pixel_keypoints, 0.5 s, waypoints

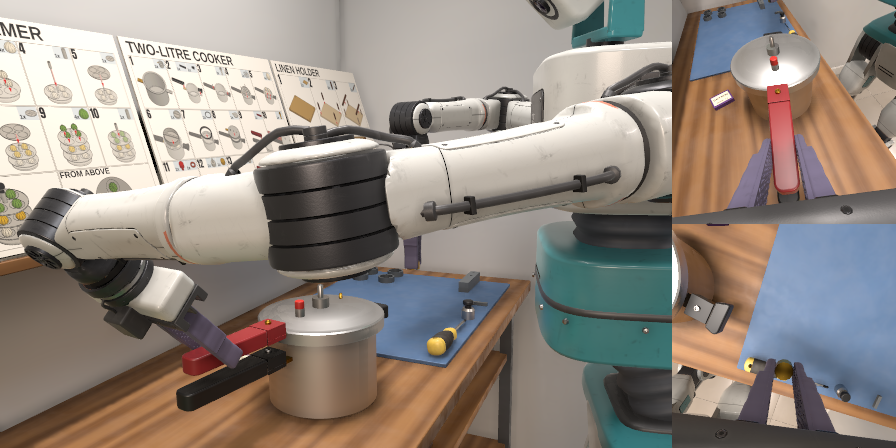R 143 67 1094, 4 98 17, 29 -17 94, 24. L -144 158 727, 43 60 68, 81 7 -58, 30. Base. Camera 412, -3 -99 -16

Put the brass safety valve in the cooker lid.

R533431394537539404533536386 L323616498389691512378686488 B500500500
